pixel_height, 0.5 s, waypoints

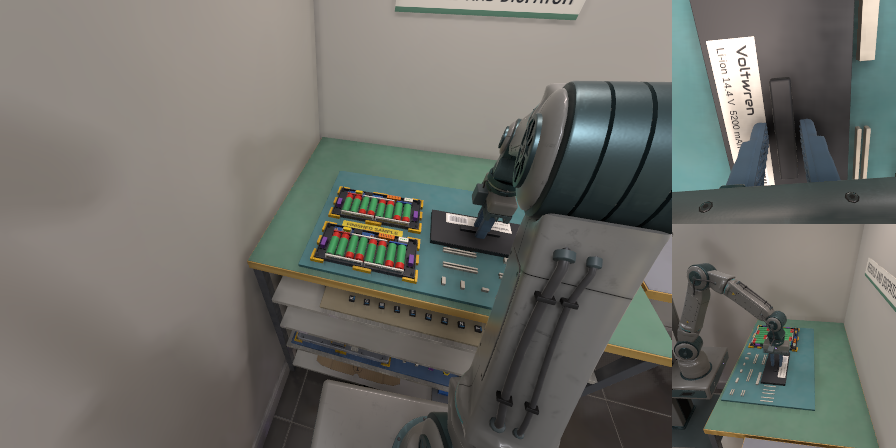R 341 480 455, 0 100 0, -26 0 -96, 26. Base. Camera 516, 0 72 70, 100 0 0

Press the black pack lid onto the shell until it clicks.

R479227036500500500482 B500500500
